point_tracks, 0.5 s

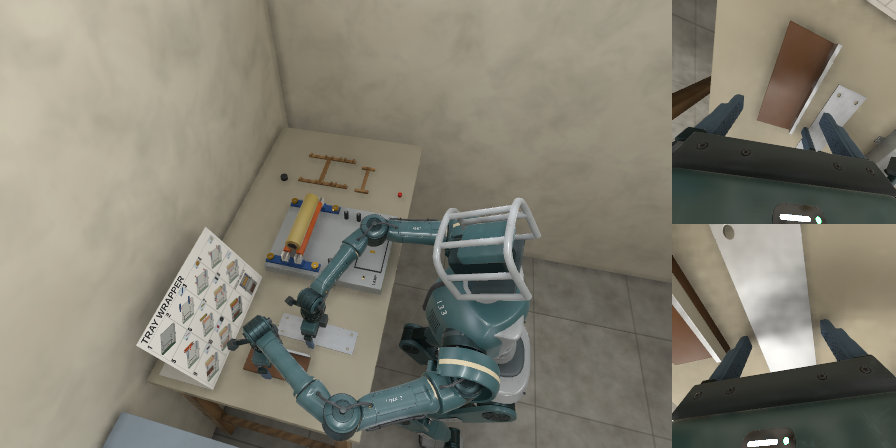R -66 356 1403, 5 62 78, 29 -76 59, 96. L -192 397 1259, 6 59 81, 11 -81 58, 106. Base. Camera 1334, -5 -62 -78
0: (311.7, 313.3, 1.309)
1: (309.4, 345.9, 1.368)
2: (320.5, 314.3, 1.437)
10: (262.9, 341.2, 1.162)
11: (274.8, 335.2, 1.295)
12: (266.4, 377.1, 1.222)
base: (0.000, 0.000, 0.000)

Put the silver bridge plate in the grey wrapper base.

0: (312.1, 315.3, 1.320)
1: (309.7, 347.5, 1.379)
2: (321.0, 316.2, 1.447)
10: (263.7, 334.6, 1.181)
11: (277.8, 331.6, 1.312)
12: (263.4, 371.1, 1.238)
